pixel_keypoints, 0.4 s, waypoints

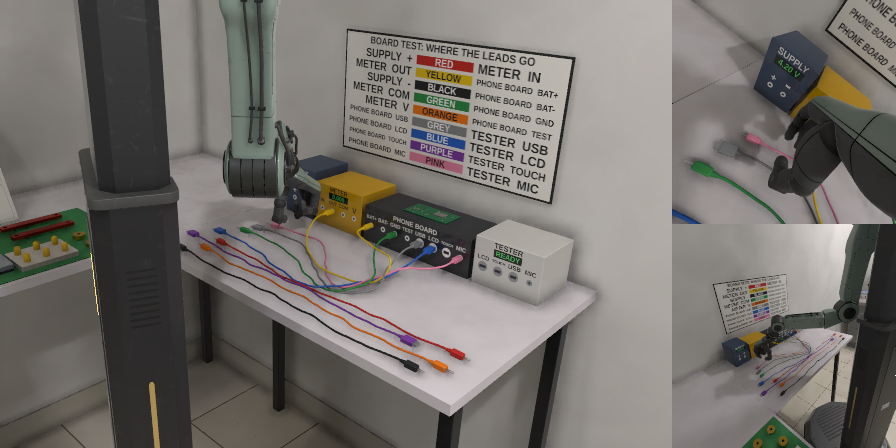R -110 -6 1629, -15 92 37, 61 -21 76, 19, tips 22 30 128, 23 83 131, 8 53 90, -13 49 80. Base. Camera 643, 3 -93 -38

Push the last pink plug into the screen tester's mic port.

R451439518441508519449504515t500505500i501492500m500499500r500500499 B500500500
